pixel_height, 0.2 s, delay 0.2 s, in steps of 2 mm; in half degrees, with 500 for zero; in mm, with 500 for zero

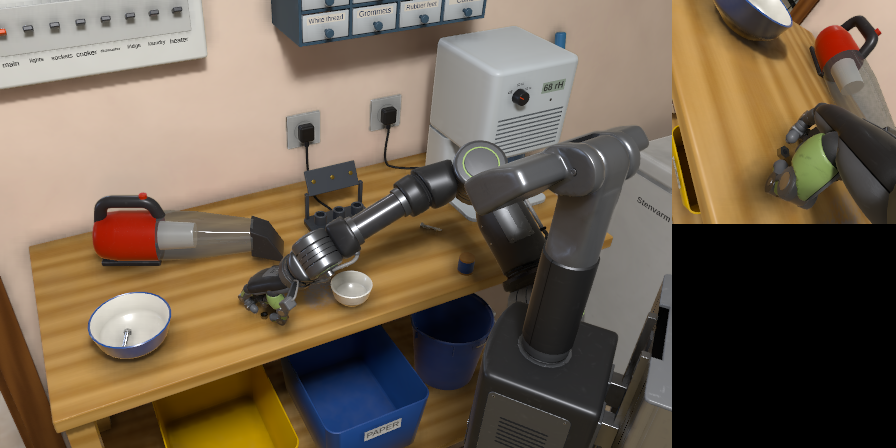R -125 844 877, 0 100 0, -85 0 53, 17, tips 18 28 97, 20 72 98, 6 50 70, -12 46 64, -26 44 58. Camera 1722, 1 58 81, 100 -1 0

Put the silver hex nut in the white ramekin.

R264316437500500500495t500504500i500496500m500500500r500500500l500500499
